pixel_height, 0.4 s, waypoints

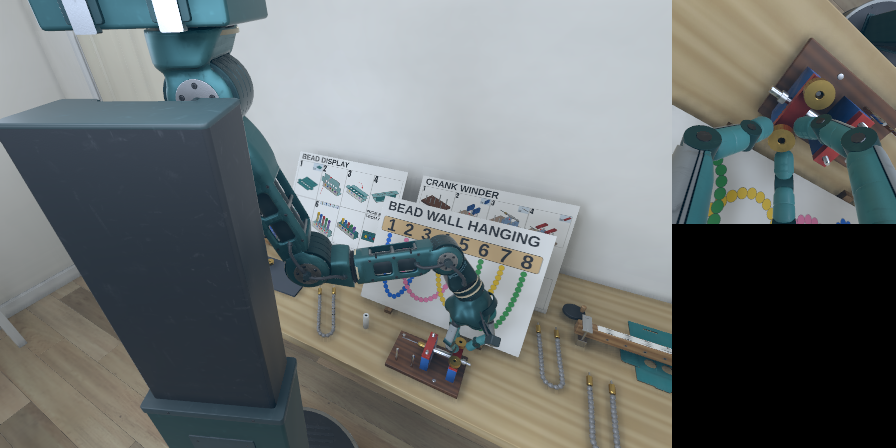R 262 654 487, 0 100 -1, -92 0 39, 25, tips 0 -20 152, 17 10 153, -20 12 152. Base. Camera 738, -2 56 83, 100 3 0

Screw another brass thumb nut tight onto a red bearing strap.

R460341083501530500481t500507497i491495495m509495497 B500500500
